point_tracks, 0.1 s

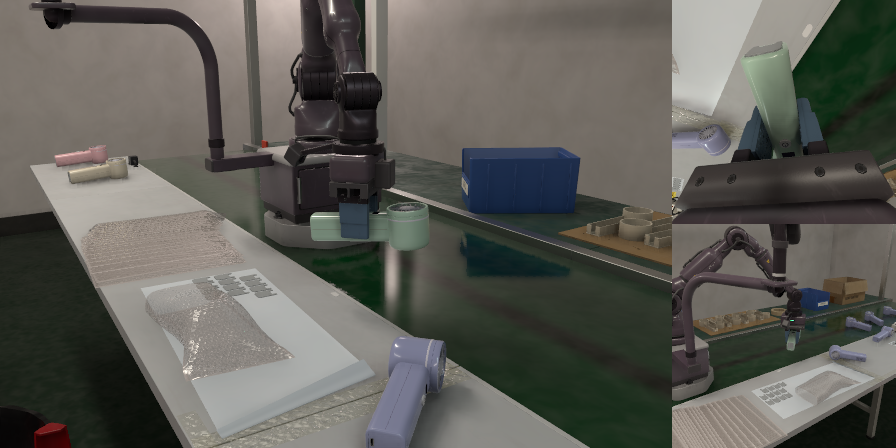R 32 2 875, 2 96 27, 31 -26 91, 30. Camera 1114, -2 -96 -27
0: (357.1, 138.2, 0.843)
1: (353.0, 229.6, 0.853)
2: (363.0, 220.0, 0.898)

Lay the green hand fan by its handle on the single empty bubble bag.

0: (322.6, 140.4, 0.827)
1: (321.4, 230.2, 0.851)
2: (328.3, 226.4, 0.868)
